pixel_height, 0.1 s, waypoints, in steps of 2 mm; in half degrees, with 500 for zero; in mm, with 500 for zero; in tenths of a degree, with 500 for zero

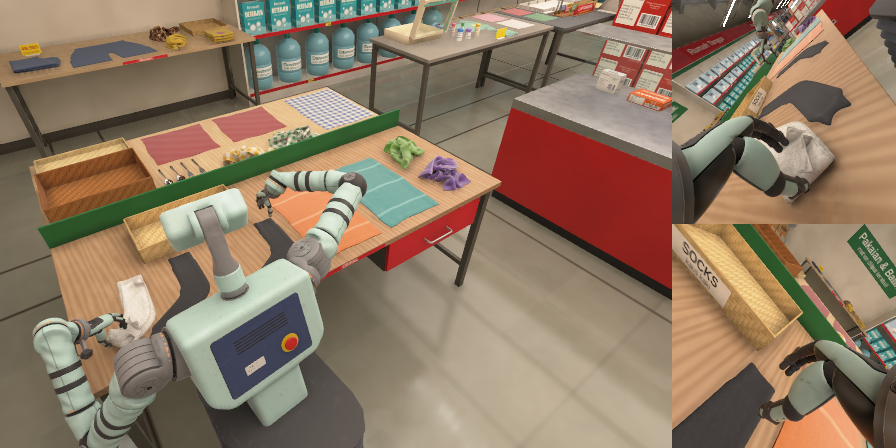R -273 967 1244, 0 100 0, -65 0 76, 50, tips 13 8 105, 17 71 105, 4 71 106. L -650 1019 707, 7 98 16, -35 18 -92, 48, tips 13 -9 105, 18 -70 105, 3 -70 105. Base. Camera 1814, 0 64 77, 100 0 0

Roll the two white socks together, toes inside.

R265209424500500500501t500500500i500499500m500500500 L118338386503500500501t500500500i500500500m500500500 B501500500
